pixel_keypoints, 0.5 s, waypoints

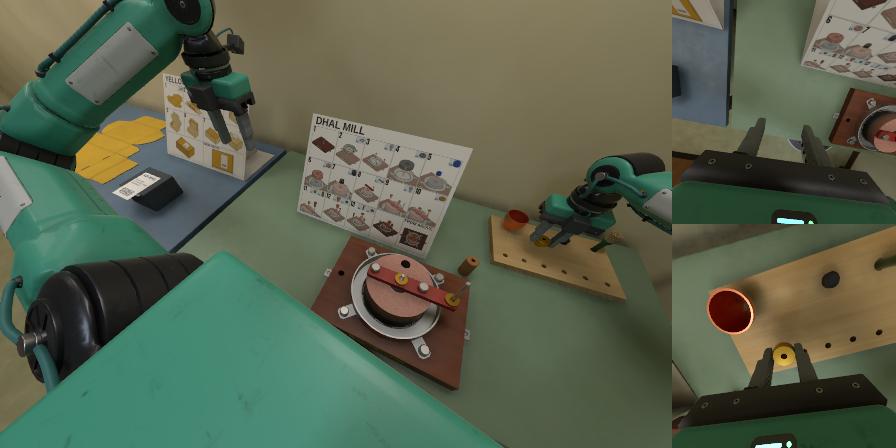R 536 40 578, 0 64 77, 88 36 -31, 30. L -207 -176 470, 0 64 76, 91 31 -26, 53. Base. Camera 546, 0 -64 -76

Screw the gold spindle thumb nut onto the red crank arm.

R696468287654527310664526338 L377275500 B500500500
